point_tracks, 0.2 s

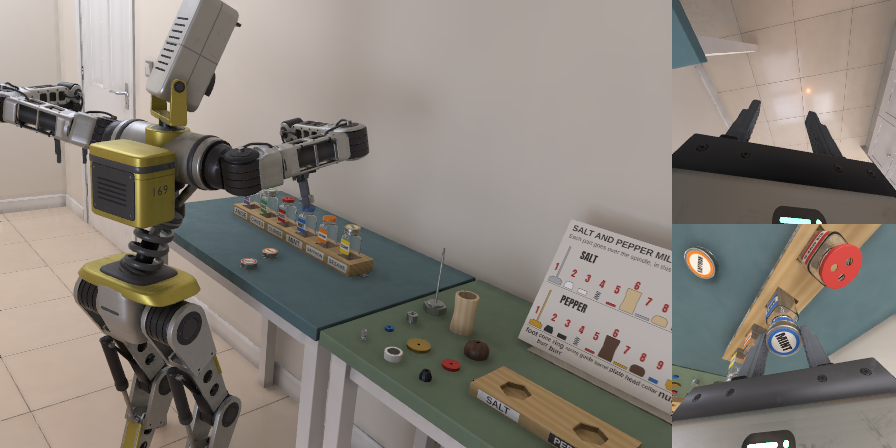R -89 -76 1777, 16 94 31, 1 -32 95, 45. L -840 -206 1890, -10 94 32, -95 1 -31, 63. Base. Camera 644, 10 -94 -32
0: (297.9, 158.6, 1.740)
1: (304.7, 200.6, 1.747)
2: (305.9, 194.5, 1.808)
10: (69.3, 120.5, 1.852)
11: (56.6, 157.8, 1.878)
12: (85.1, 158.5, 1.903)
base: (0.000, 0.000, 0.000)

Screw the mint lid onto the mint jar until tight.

0: (297.1, 161.6, 1.742)
1: (303.9, 203.1, 1.753)
2: (305.0, 197.8, 1.805)
